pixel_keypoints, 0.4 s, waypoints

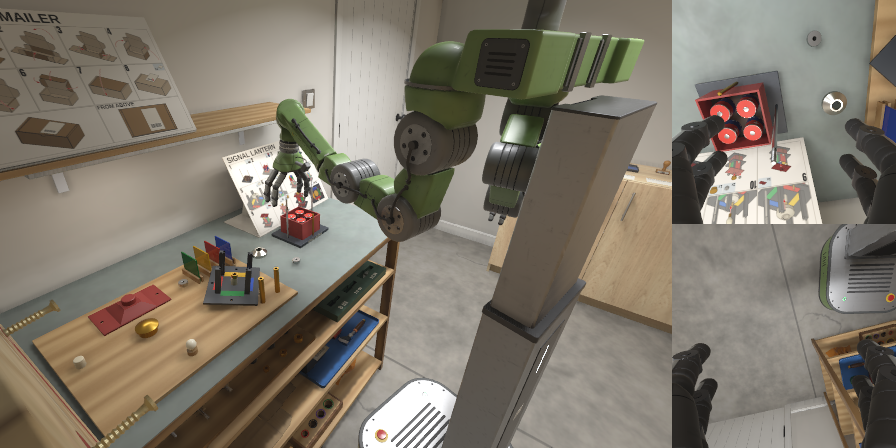R 618 -37 1251, -3 88 48, -76 29 -58, 126, tips 18 -74 147, 18 74 147, -18 74 147, -18 -74 147. L -156 -92 1107, -10 86 50, -71 29 -65, 108, tips 19 63 147, 18 -62 147, -18 -63 147, -18 63 147. Base. Camera 635, 3 -88 -48

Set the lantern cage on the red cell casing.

R677437500i500500500 L430441375403498397449491384t500500500i500500500m500499500r500501500 B500500500
